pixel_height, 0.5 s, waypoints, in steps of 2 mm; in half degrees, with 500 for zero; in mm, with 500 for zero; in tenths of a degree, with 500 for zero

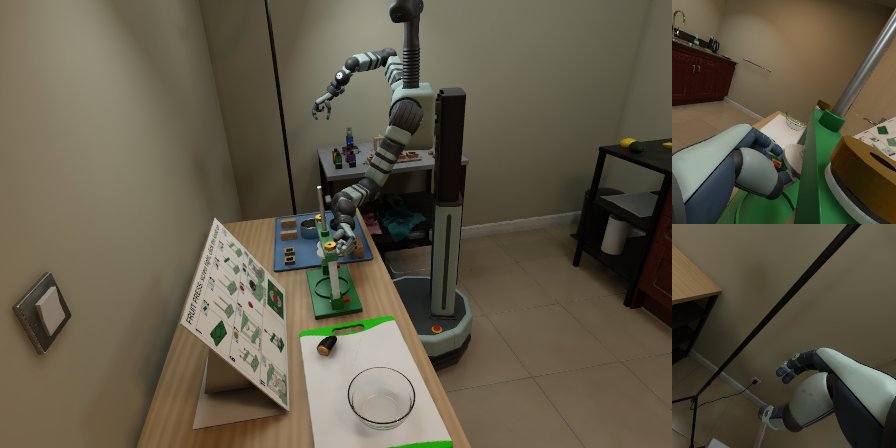R -94 375 1892, -7 99 -9, -100 -7 -1, 40, tips 12 13 104, 20 66 105, 6 66 105, -8 34 55. L -51 560 934, -64 29 -71, -75 -1 66, 0, tips 12 -33 101, 14 -46 102, 5 -37 53, -9 -36 47. Base. Camera 1529, -3 45 89, 100 7 0

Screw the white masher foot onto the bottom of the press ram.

R321116577500500500499t500500500i500500500m500501500r500500500 L331252484500500500500t502493499i501511497m500500500r500500500 B500500500
